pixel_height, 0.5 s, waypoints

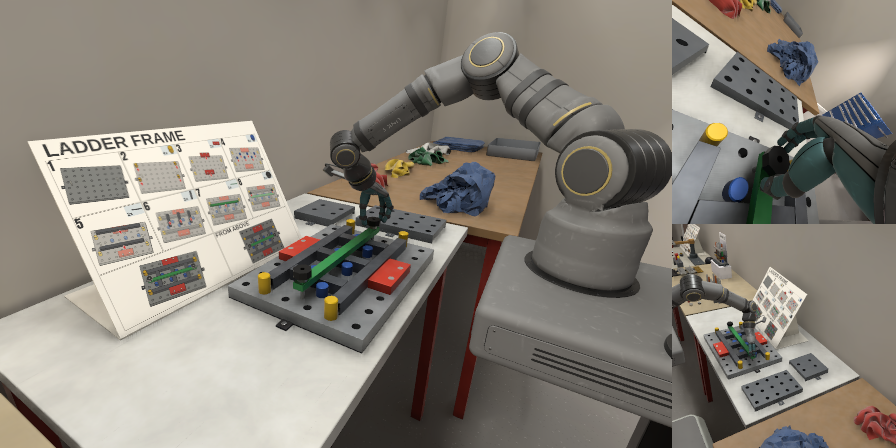R 105 324 848, 1 100 0, 83 0 56, 46, tips 12 10 104, 20 69 106, 6 69 105. Base. Camera 388, 1 37 93, 100 -3 0

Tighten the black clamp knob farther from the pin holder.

R371207098499483500499t500500500i500500500m500500500
